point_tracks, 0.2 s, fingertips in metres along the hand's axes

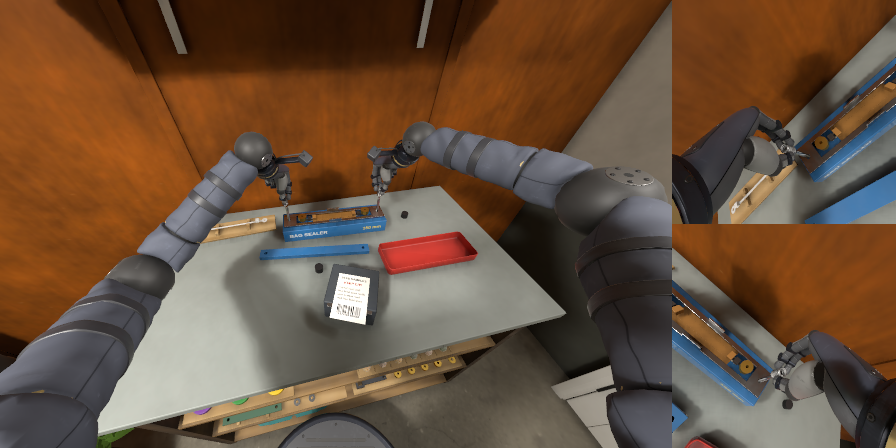R 139 -111 703, 1 73 68, -33 -64 69, 8, tips 16 34 124, 24 57 125, 6 56 125, -9 41 57, -22 41 52. L -152 -79 666, 0 73 69, -1 69 -73, 7, tips 15 -34 124, 24 -55 125, 6 -57 125, -10 -42 57, -22 -42 51. Base. Head 0 43. Camera 546, 0 -73 -68
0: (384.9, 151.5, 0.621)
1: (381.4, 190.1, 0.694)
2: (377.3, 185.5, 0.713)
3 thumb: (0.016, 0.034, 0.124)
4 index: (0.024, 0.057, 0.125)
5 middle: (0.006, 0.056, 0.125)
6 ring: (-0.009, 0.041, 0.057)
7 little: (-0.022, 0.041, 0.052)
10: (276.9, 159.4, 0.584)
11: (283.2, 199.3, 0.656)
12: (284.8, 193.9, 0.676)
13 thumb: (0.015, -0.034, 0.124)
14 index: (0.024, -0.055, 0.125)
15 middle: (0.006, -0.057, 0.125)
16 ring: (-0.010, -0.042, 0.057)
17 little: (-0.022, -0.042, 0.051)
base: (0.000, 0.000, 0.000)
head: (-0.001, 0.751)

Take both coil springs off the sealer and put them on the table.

0: (385.2, 151.5, 0.622)
1: (381.1, 189.5, 0.697)
2: (378.1, 186.1, 0.711)
3 thumb: (0.016, 0.042, 0.122)
4 index: (0.023, 0.053, 0.124)
5 middle: (0.006, 0.051, 0.123)
6 ring: (-0.010, 0.043, 0.056)
7 little: (-0.021, 0.041, 0.051)
10: (276.5, 159.4, 0.584)
11: (283.1, 198.6, 0.659)
12: (284.3, 194.6, 0.674)
13 thumb: (0.015, -0.045, 0.121)
14 index: (0.022, -0.048, 0.123)
15 middle: (0.006, -0.052, 0.123)
head: (0.001, 0.751)
